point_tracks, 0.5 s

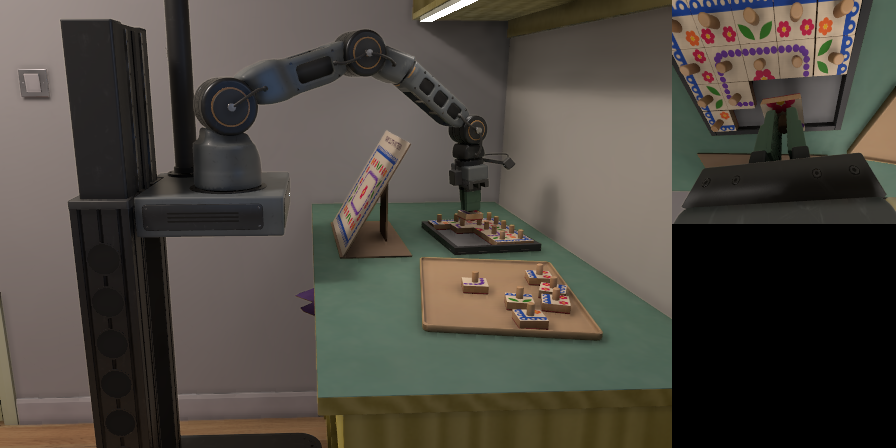R 337 -48 1459, 10 96 26, 26 23 -94, 11. Base. Camera 406, 0 -97 -24
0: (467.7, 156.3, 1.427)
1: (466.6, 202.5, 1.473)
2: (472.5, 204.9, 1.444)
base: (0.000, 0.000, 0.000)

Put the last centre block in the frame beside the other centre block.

0: (466.6, 159.2, 1.456)
1: (467.2, 204.9, 1.496)
2: (470.2, 206.5, 1.477)
